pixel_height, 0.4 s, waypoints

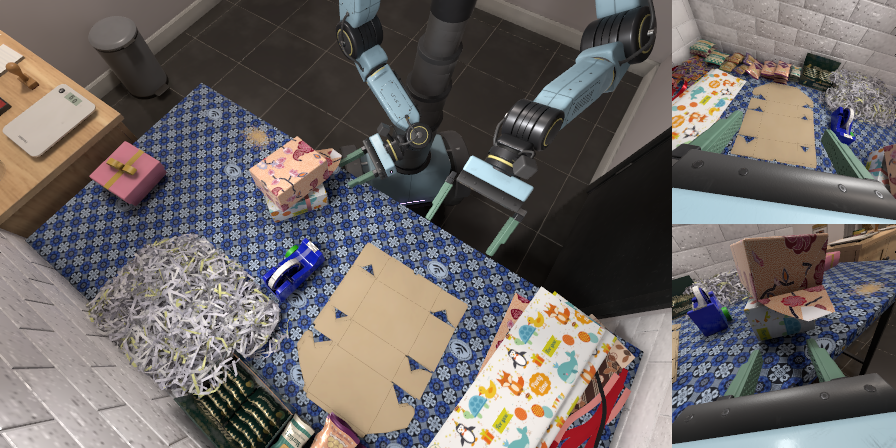R 13 803 482, -89 30 -34, -35 0 94, 62. L 212 567 217, -49 53 -69, -82 0 58, 110. Camera 838, -2 93 38, 100 3 0

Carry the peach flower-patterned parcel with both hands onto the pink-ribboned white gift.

R333177034
